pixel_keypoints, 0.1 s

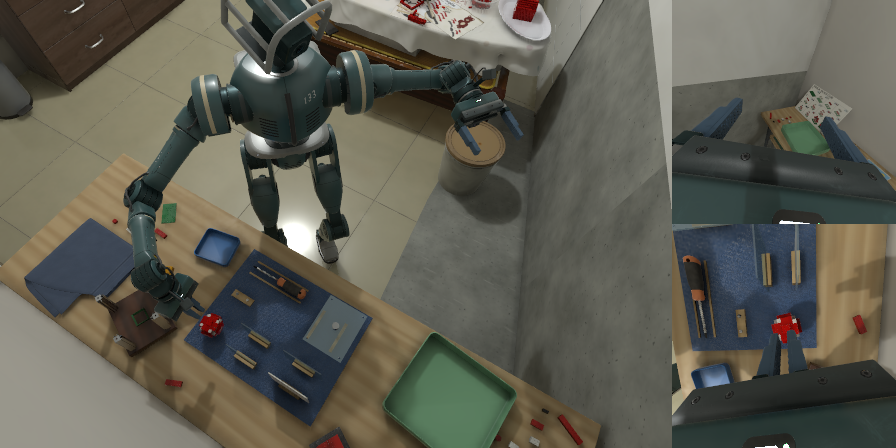R -381 242 1164, 31 57 76, -37 81 -46, 11. L 384 -197 1009, 39 86 -32, -92 34 -21, 110. Base. Camera 1308, 1 -48 -88

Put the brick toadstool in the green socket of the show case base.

R337605525369617530357651515 L634318500 B500500500
